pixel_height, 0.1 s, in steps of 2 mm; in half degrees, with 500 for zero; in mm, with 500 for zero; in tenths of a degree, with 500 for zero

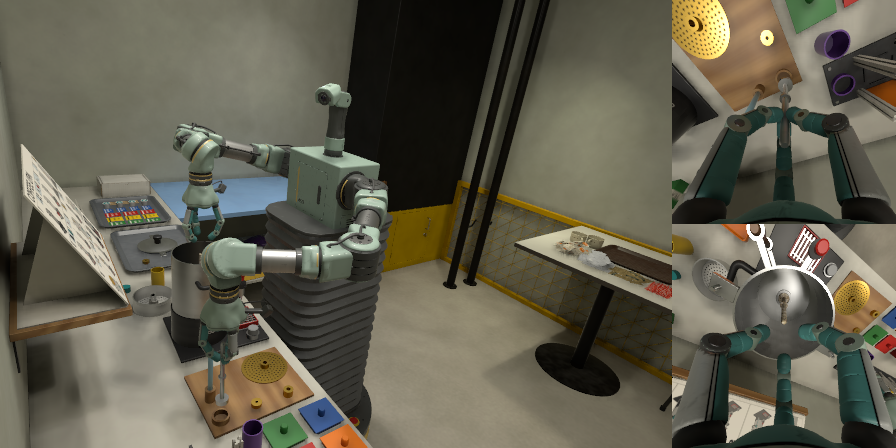R -324 478 1067, 0 100 0, 59 0 -81, 38, tips 0 -27 147, 24 14 146, -23 13 146. L -177 619 747, 0 100 0, 65 0 -76, 4, tips 0 11 146, 8 -5 146, -9 -5 146. Base. Camera 1573, 4 35 94, 99 -12 0

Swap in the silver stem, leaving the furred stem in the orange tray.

R200238540499499500491t500505500i496498500m504498500 L222354477500500500496t498488493i487507492m516511489 B500500500
